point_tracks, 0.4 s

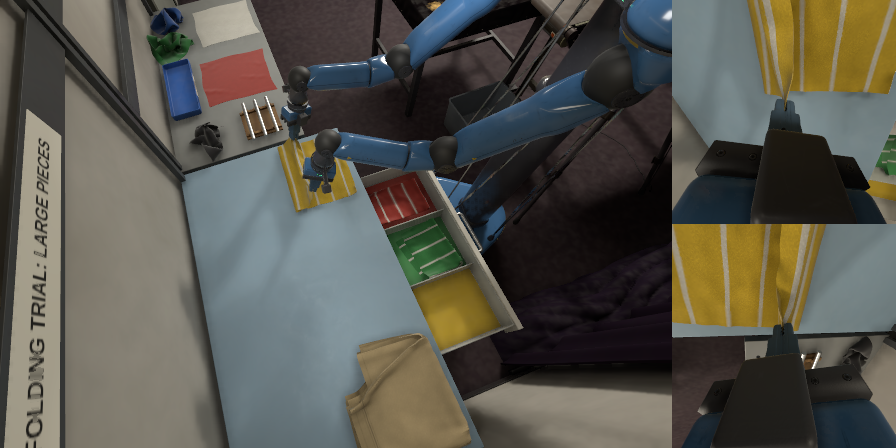R -155 -326 1161, -20 54 82, -75 46 -48, 3. L -75 -125 1057, -25 42 87, 97 10 22, 2. Base. Camera 1826, -4 -41 -91
0: (295.9, 106.5, 1.062)
1: (295.3, 133.0, 1.166)
2: (290.2, 135.0, 1.155)
10: (319.7, 164.7, 0.952)
11: (315.7, 185.9, 1.060)
12: (309.1, 185.1, 1.055)
base: (0.000, 0.000, 0.000)

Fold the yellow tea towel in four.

0: (303.2, 110.7, 1.086)
1: (304.9, 135.0, 1.194)
2: (301.1, 137.6, 1.185)
10: (326.3, 167.0, 0.980)
11: (326.3, 187.4, 1.090)
12: (319.7, 186.3, 1.088)
